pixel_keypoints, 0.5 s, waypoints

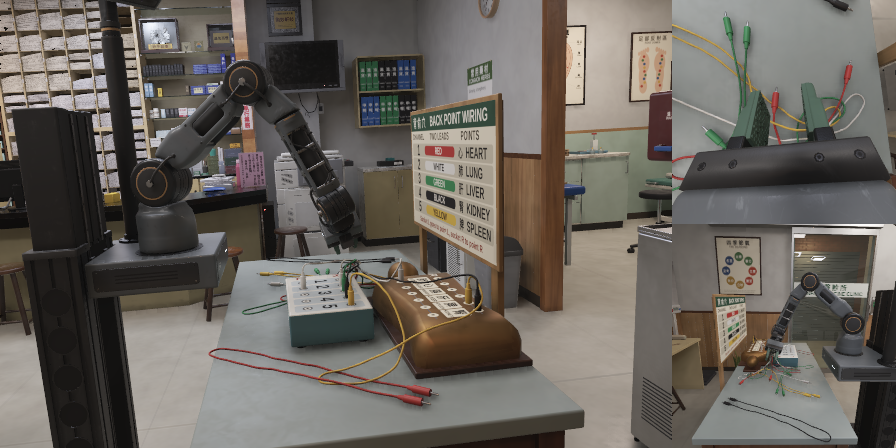R 22 51 1361, 12 50 86, 93 -35 8, 37. Base. Camera 390, -6 -98 -16

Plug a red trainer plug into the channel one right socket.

R508531516498561519519559516 B500500500
